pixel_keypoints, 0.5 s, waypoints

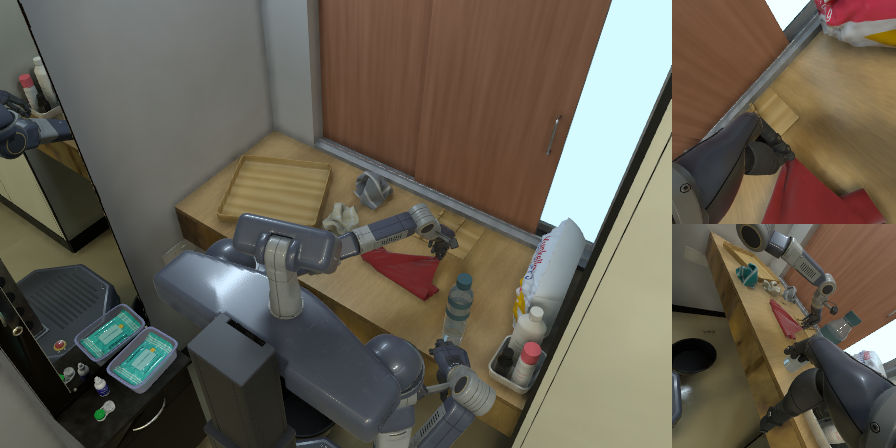R 250 364 1460, -2 53 85, -12 -84 53, 96, tips 15 -12 123, 21 105 125, 4 106 125, -13 107 122, -28 104 102. L 319 97 1842, -5 74 67, -73 44 -53, 0, tips 12 -50 122, 21 -43 123, 3 -54 127, -12 -47 122, -27 -48 110. Base. Camera 2235, -1 -70 -72

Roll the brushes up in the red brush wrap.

R609695500t500500500i500501500m500500500r500500500l500500500 L607508505600551506604546506t506486493i499507497m502510495r500499500l500499500 B500500501
